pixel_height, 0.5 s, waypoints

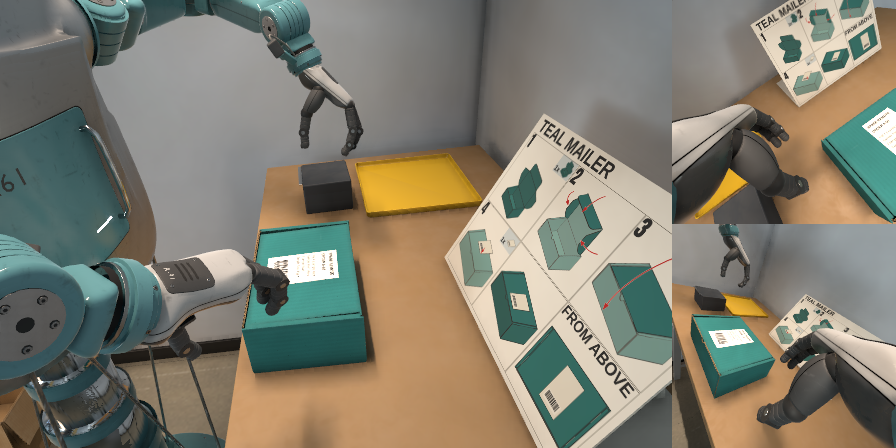R -135 309 336, -2 93 36, 81 -20 55, 70, tips 15 4 124, 21 89 125, 4 90 125. L -45 300 783, -25 93 -26, -97 -25 2, 59, tips 15 -10 125, 22 -84 126, 4 -84 125. Base. Camera 512, -5 52 86, 100 9 0

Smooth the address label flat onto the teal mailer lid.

done
